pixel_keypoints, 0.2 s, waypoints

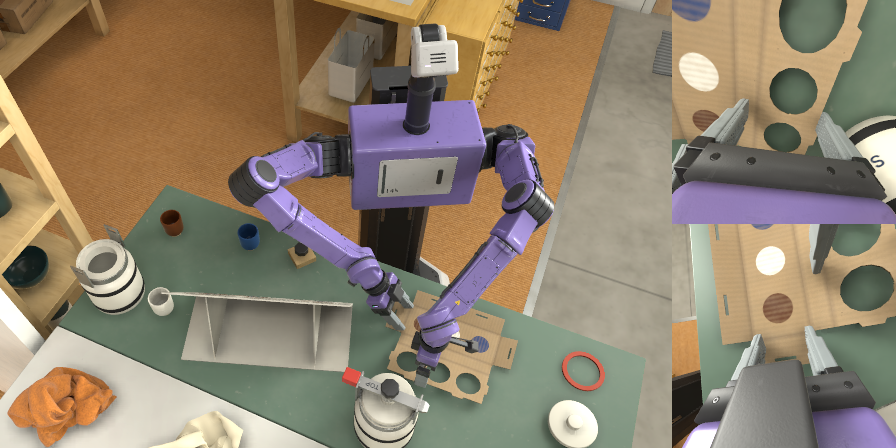R 174 237 1640, 54 66 52, -38 75 -55, 58. L 224 343 1549, 0 60 80, -38 74 -55, 94. Base. Camera 1485, 0 -59 -81

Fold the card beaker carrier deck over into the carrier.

R542597505570619505561656505 L595677499582739500596679500 B500500500
